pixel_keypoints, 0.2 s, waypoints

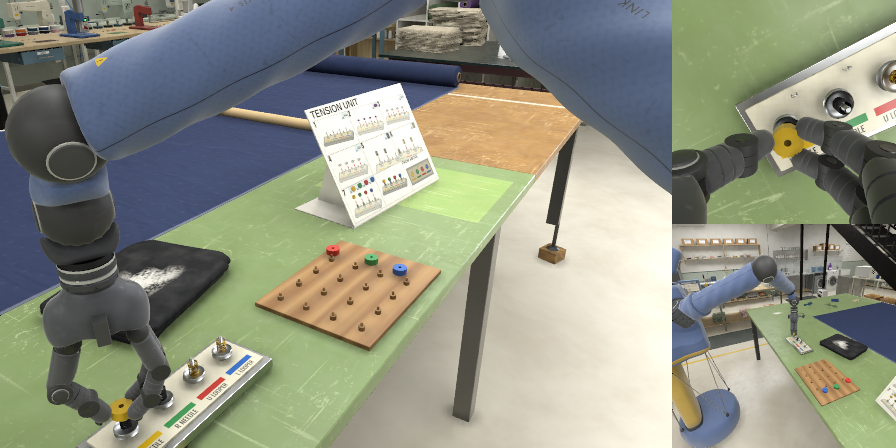R -272 223 678, 0 91 43, 88 -20 42, 16, tips 0 -20 176, 15 19 178, -15 18 177. Base. Camera 1422, 0 -90 -43

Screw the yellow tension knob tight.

R266646501275765513292764492t500517493i500488495m500490496 B500500500
